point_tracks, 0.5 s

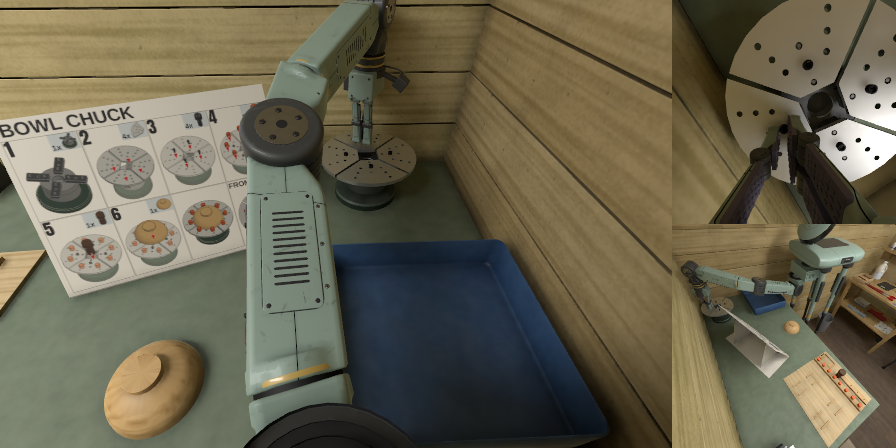R 65 -209 712, 0 71 70, -40 65 -65, 8. Base. Head -2 45. Camera 1331, 0 -71 -71
0: (366.3, 79.8, 0.627)
1: (364.7, 130.7, 0.721)
2: (360.7, 136.1, 0.703)
base: (0.000, 0.000, 0.000)
head: (-0.035, 0.785)

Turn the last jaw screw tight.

0: (368.6, 79.2, 0.630)
1: (368.8, 132.3, 0.715)
2: (360.4, 132.8, 0.714)
head: (-0.037, 0.786)
